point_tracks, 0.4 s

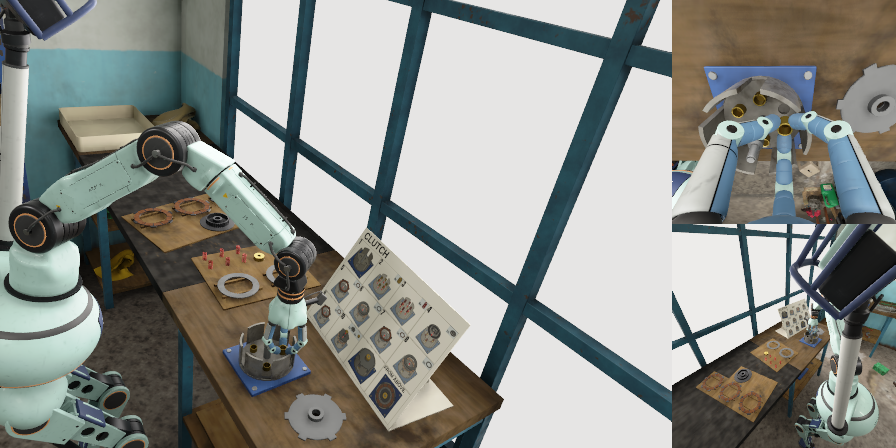R -125 290 1211, -15 86 48, 8 49 -86, 13, tips 0 -13 146, 13 7 146, -13 8 146. Base. Camera 922, 15 -87 -48
0: (287.7, 305.8, 1.154)
1: (282.2, 340.9, 1.226)
2: (282.1, 350.7, 1.197)
3: (0.000, -0.013, 0.146)
4: (0.013, 0.007, 0.146)
5: (-0.013, 0.008, 0.146)
base: (0.000, 0.000, 0.000)

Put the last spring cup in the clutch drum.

0: (287.3, 307.0, 1.157)
1: (281.9, 343.8, 1.223)
2: (281.8, 349.8, 1.205)
3: (0.000, -0.007, 0.143)
4: (0.004, 0.003, 0.141)
5: (-0.003, 0.003, 0.141)
